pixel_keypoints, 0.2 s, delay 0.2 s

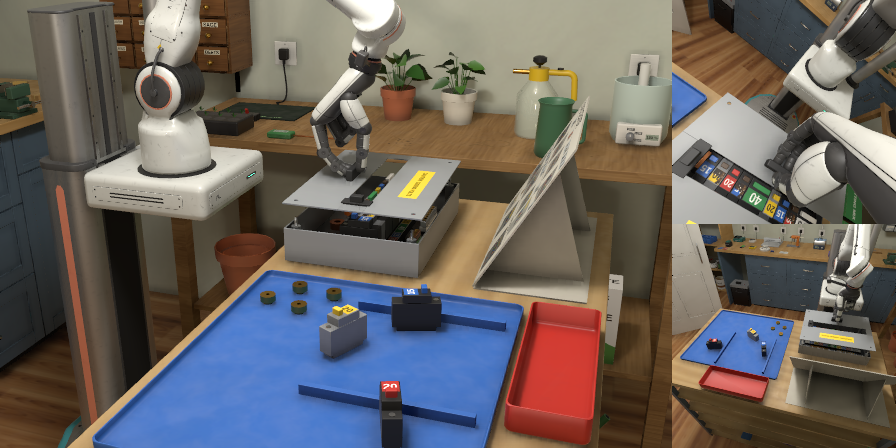R 35 -117 1556, 31 92 24, -89 19 42, 10, tips 22 52 175, 33 83 176, 8 84 176, -14 61 80, -31 59 72. Base. Camera 599, -2 -93 -36

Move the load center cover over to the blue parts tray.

R497326500521408501512412498t504536483i497482494m499483492r500500500l501500500 B501457500
